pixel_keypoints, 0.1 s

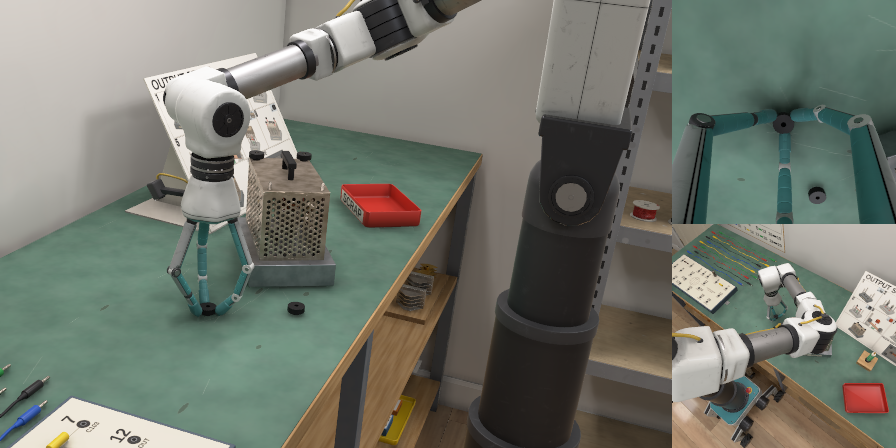R -190 121 1168, -9 93 36, 66 -21 72, 21, tips 0 -17 198, 14 8 198, -15 10 199. Base. Camera 560, 9 -93 -36

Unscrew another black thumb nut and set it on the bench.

R374508500359627499383614501t500497500i502501500m499500499 B500500500
